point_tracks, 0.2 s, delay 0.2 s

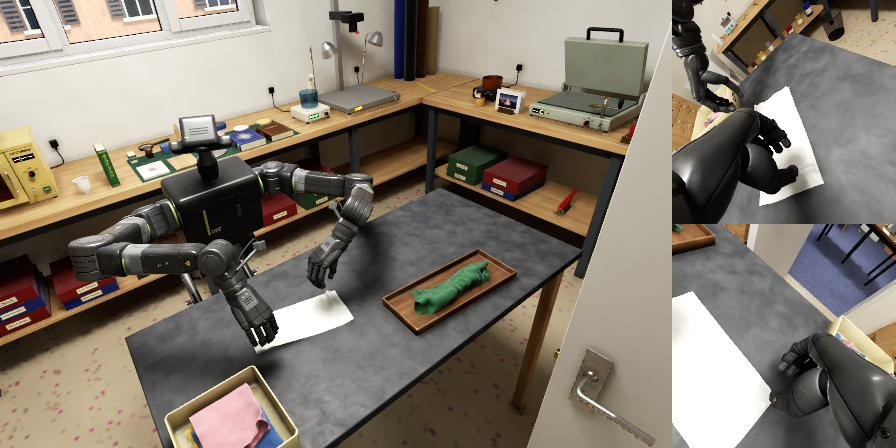R -177 258 987, 4 72 69, 71 47 -53, 29, tips 15 25 124, 21 69 125, 4 69 125, -13 69 121, -28 70 109. L -34 154 1145, 4 85 53, 87 -29 40, 26, tips 15 -27 124, 21 -67 125, 4 -67 125, -13 -68 121, -27 -70 109. Base. Camera 823, -8 -84 -54
0: (254.9, 298.9, 0.904)
1: (257.5, 321.5, 1.000)
2: (269.5, 333.5, 0.975)
3: (0.015, 0.025, 0.124)
4: (0.021, 0.069, 0.125)
5: (0.004, 0.069, 0.125)
6: (-0.013, 0.069, 0.121)
7: (-0.028, 0.070, 0.109)
10: (320.5, 242.2, 1.082)
11: (330.0, 274.0, 1.155)
12: (316.0, 279.5, 1.136)
13: (0.015, -0.027, 0.124)
14: (0.021, -0.067, 0.125)
15: (0.004, -0.067, 0.125)
16: (-0.013, -0.068, 0.121)
17: (-0.027, -0.070, 0.109)
base: (0.000, 0.000, 0.000)

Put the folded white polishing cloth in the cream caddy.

0: (253.3, 295.2, 0.897)
1: (256.5, 321.0, 0.988)
2: (271.2, 329.9, 0.966)
6: (-0.013, 0.068, 0.121)
10: (317.2, 238.4, 1.070)
11: (325.2, 269.5, 1.147)
12: (313.5, 277.1, 1.120)
13: (0.015, -0.026, 0.124)
